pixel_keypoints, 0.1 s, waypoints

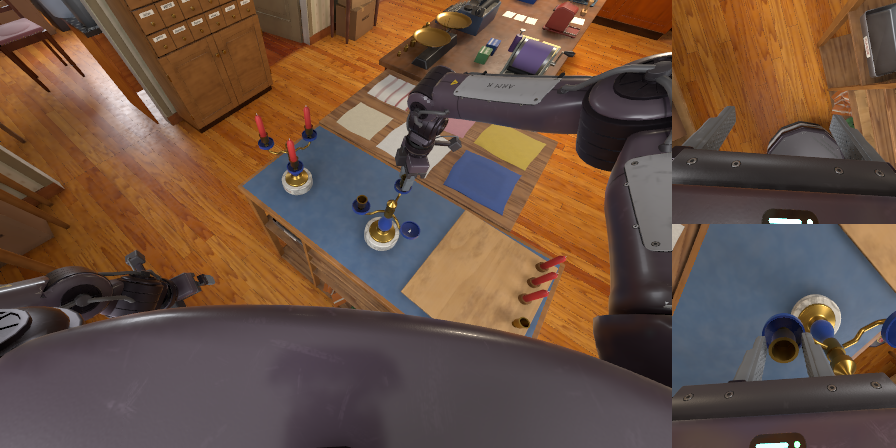R 205 -129 716, 0 49 87, 3 87 -49, 40. L -377 174 610, -16 23 96, 86 -44 25, 110. Base. Camera 1541, 0 -48 -88

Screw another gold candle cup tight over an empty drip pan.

R579388503560425498575443507 L327604501377581501325621501 B500500500
